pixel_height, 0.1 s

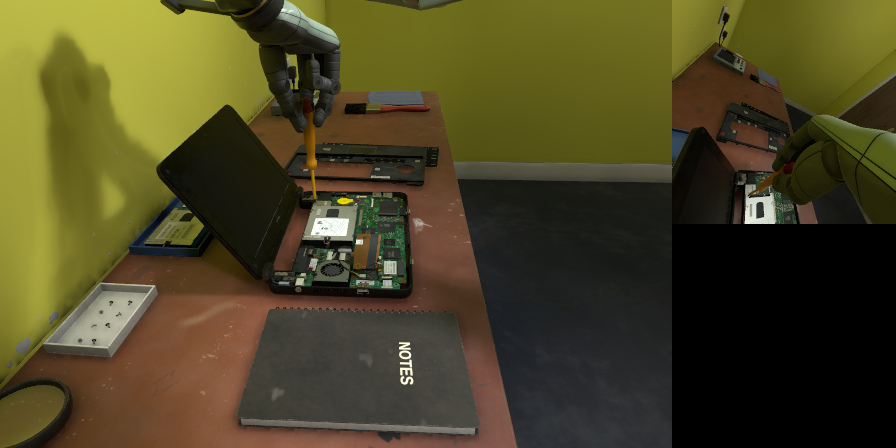R -52 197 672, 9 100 3, 60 -8 80, 4, tips 20 45 148, 31 66 150, 8 69 150, -14 52 67. Camera 359, -2 49 87, 100 4 0

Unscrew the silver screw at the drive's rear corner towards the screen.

R304118159500500500496t501510497i498493497m500492496r500500500
